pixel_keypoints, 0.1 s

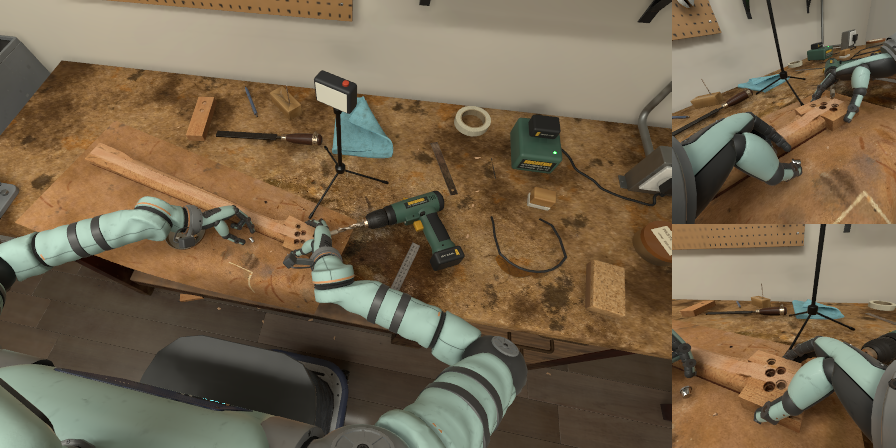R -79 33 799, -61 6 79, 42 -82 39, 67, tips 12 -1 105, 17 79 106, 3 79 105. L -211 26 803, 50 61 61, -55 77 -32, 11, tips 12 -23 105, 13 -56 106, 6 -37 62. Base. Camera 750, -4 -45 -89

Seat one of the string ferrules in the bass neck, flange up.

R496517500458539503472501496t501525500i500481501m500489499 L378461499405524499417507500t501501500i499499500m500500500 B500500500
